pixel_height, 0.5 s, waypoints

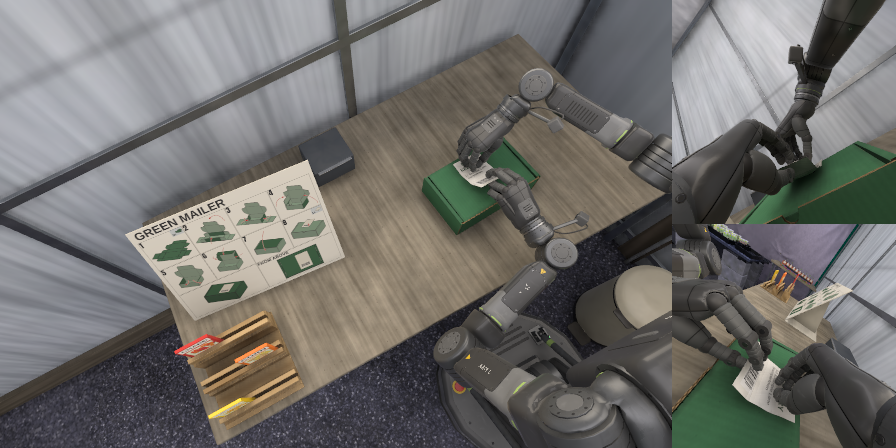R 249 915 530, -11 98 -19, -89 -18 -42, 3, tips 16 39 124, 21 56 125, 4 56 125, -12 57 122, -27 59 110. L 281 890 475, -45 47 76, 27 88 -39, 10, tips 14 -33 125, 23 -57 125, 6 -59 125, -10 -43 57, -22 -42 51. Base. Camera 1008, -11 92 39, 99 11 0

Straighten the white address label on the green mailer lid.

R474166083500500499508t497493500i500499499m501500500r500499500l500499500 L496181118500500500520t502510499i500490500m500491500r500502507l500502507 B500500500
